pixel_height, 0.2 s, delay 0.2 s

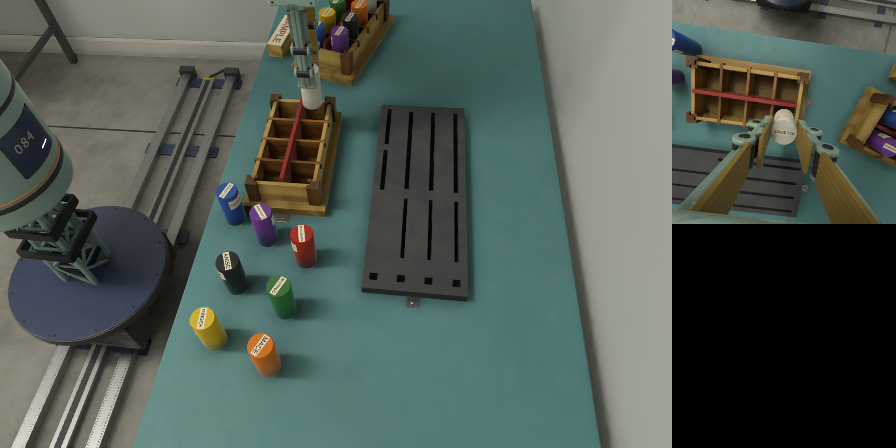R -86 621 802, 0 100 0, 13 0 99, 37. Camera 775, -4 82 58, 100 5 0

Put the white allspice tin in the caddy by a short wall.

R310085113500500500495
